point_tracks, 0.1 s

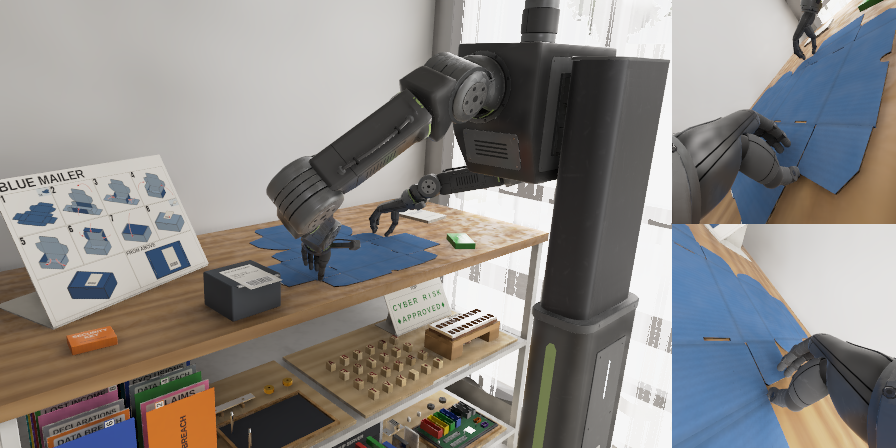R 135 22 1655, -25 91 33, -93 -32 18, 24, tips 13 22 104, 17 59 105, 4 59 105, -10 60 102, -23 61 92. L -35 113 1317, -5 87 49, 7 49 -87, 27, tips 11 -20 104, 17 -59 105, 3 -59 105, -10 -59 102, -23 -61 92. Base. Camera 487, 2 -96 -27
0: (391.8, 193.2, 1.616)
1: (387.3, 232.9, 1.651)
2: (373.3, 228.1, 1.659)
3: (0.013, 0.022, 0.104)
4: (0.017, 0.059, 0.105)
5: (0.004, 0.059, 0.105)
6: (-0.010, 0.060, 0.102)
7: (-0.023, 0.061, 0.092)
10: (321.8, 227.0, 1.258)
11: (320.6, 276.3, 1.297)
12: (319.7, 265.2, 1.337)
13: (0.011, -0.020, 0.104)
14: (0.017, -0.059, 0.105)
15: (0.003, -0.059, 0.105)
16: (-0.010, -0.059, 0.102)
17: (-0.023, -0.061, 0.092)
base: (0.000, 0.000, 0.000)

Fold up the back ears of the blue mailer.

0: (395.5, 191.9, 1.628)
1: (391.8, 231.5, 1.663)
2: (376.8, 226.6, 1.671)
3: (0.013, 0.018, 0.105)
4: (0.017, 0.058, 0.105)
10: (326.6, 223.3, 1.268)
11: (325.3, 272.3, 1.307)
12: (324.4, 261.5, 1.347)
13: (0.014, -0.021, 0.104)
14: (0.018, -0.059, 0.105)
